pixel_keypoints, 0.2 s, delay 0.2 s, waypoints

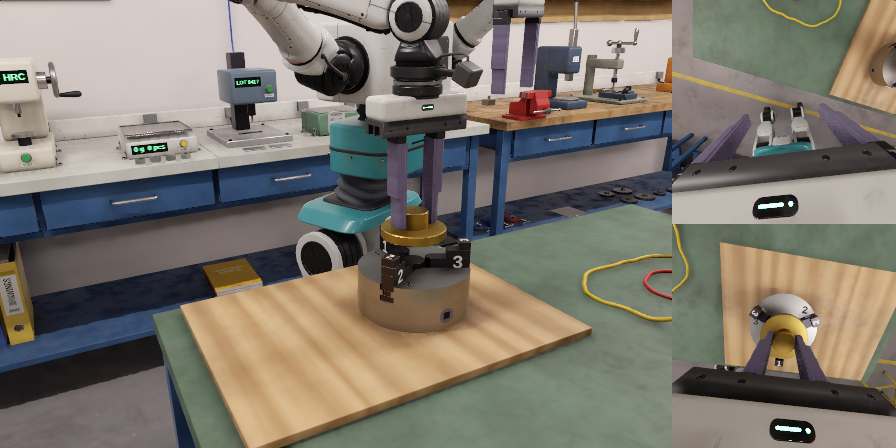R 108 -11 751, 2 94 33, -90 17 -41, 40. L 337 -266 1030, 3 94 33, -63 28 -73, 128. Base. Camera 394, -3 -94 -33

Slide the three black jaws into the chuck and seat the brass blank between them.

R579364504583491494570494514 L680190501659296500689285500 B500500500
